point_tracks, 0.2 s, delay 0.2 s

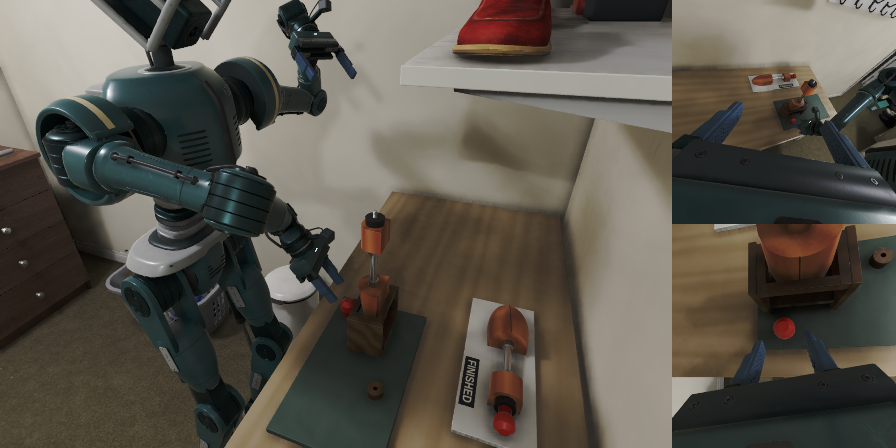R -3 148 919, 56 77 31, -24 51 -83, 54. L -8 -357 944, 48 82 -30, -78 25 -57, 110. Base. Camera 686, -3 -86 -51
0: (303.0, 248.4, 0.882)
1: (337.2, 277.1, 0.950)
2: (329.6, 297.8, 0.889)
10: (308.0, 38.1, 0.980)
11: (309.1, 73.6, 0.907)
12: (352.3, 71.6, 0.981)
base: (0.000, 0.000, 0.000)

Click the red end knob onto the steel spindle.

0: (306.8, 253.2, 0.886)
1: (340.6, 281.8, 0.954)
2: (333.2, 302.5, 0.892)
10: (308.0, 38.0, 0.980)
11: (309.0, 73.6, 0.907)
12: (352.2, 71.6, 0.981)
